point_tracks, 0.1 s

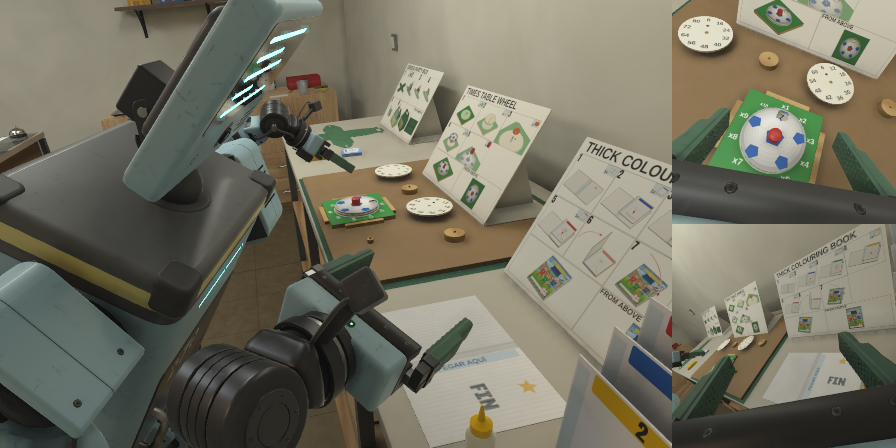R 71 69 453, 65 -24 72, 72 51 -48, 110. L 12 -162 1196, 76 42 49, 36 36 -86, 110. Base. Camera 520, -9 -90 -42
0: (325.6, 346.6, 0.367)
1: (358.0, 257.3, 0.484)
2: (462.8, 334.7, 0.422)
10: (302.9, 137.1, 1.138)
11: (349.2, 167.1, 1.140)
12: (331.0, 155.2, 1.252)
base: (0.000, 0.000, 0.000)

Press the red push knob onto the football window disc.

done
